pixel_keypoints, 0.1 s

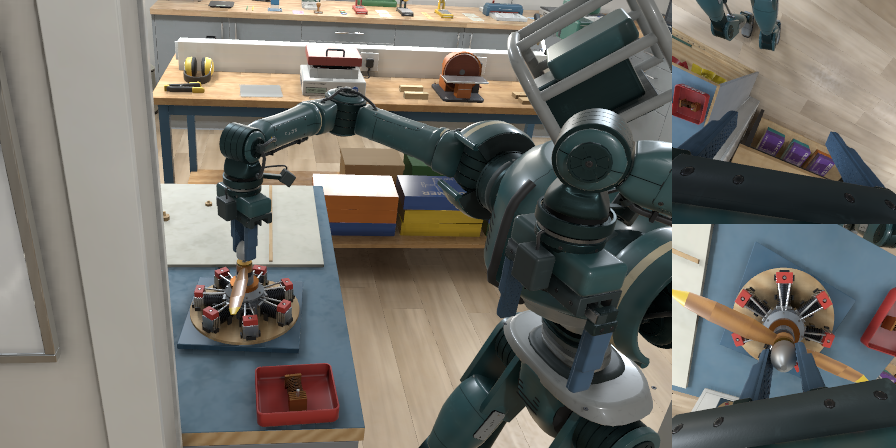R -170 47 1141, -5 88 47, 65 39 -65, 29. L 211 119 633, -6 88 47, 34 46 -82, 110. Base. Camera 743, 6 -88 -47

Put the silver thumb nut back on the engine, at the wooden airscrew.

R407453502405536494411542510 L730520500 B500500500
